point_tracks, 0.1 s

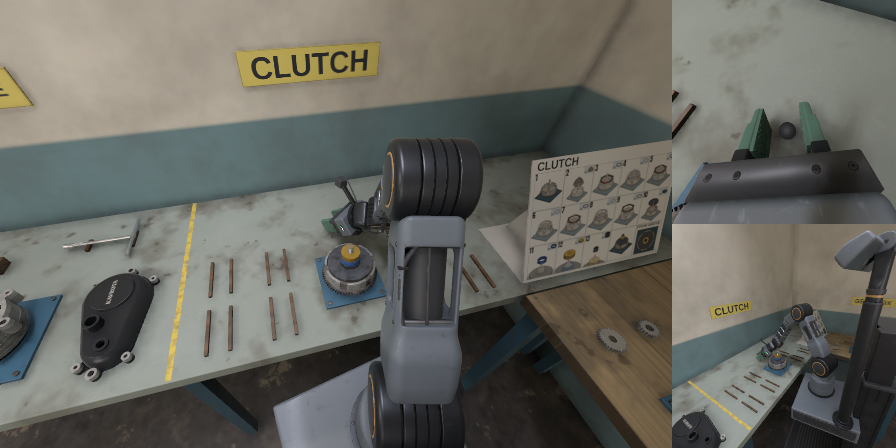R -11 -10 816, -64 8 77, 60 -57 56, 37. Base. Head -23 46. Camera 611, 0 -70 -72
0: (360.7, 215.4, 0.724)
1: (325.2, 225.3, 0.800)
2: (337.2, 214.1, 0.832)
base: (0.000, 0.000, 0.000)
head: (-0.405, 0.799)

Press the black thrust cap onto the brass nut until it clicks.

0: (360.5, 217.5, 0.729)
1: (325.3, 227.1, 0.805)
2: (337.2, 215.9, 0.837)
